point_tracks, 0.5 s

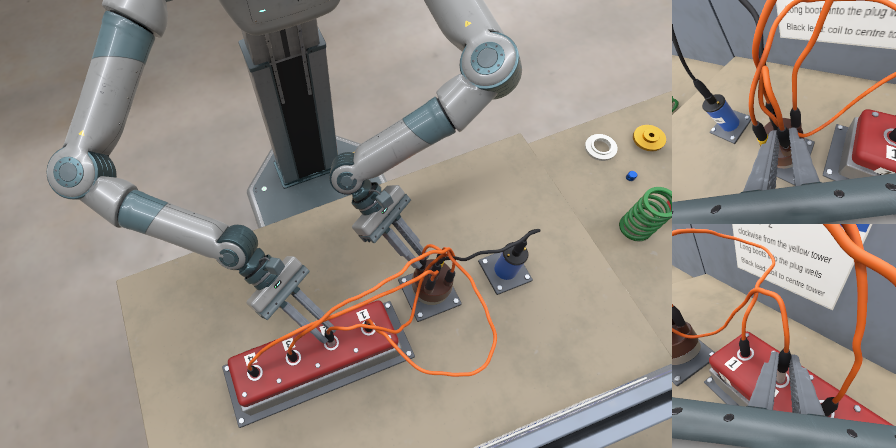R -22 225 1079, 67 70 25, -63 72 -30, 17. L 184 77 1156, 62 70 36, -63 71 -30, 17. Base. Camera 1260, -7 -44 -90
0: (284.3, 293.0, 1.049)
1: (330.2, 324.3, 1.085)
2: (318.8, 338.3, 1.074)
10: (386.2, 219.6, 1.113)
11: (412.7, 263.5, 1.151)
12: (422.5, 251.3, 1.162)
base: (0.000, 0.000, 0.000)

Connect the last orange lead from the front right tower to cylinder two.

0: (288.2, 299.7, 1.091)
1: (329.4, 332.7, 1.125)
2: (323.5, 340.0, 1.119)
10: (386.6, 224.6, 1.136)
11: (414.2, 264.8, 1.178)
12: (419.4, 258.2, 1.184)
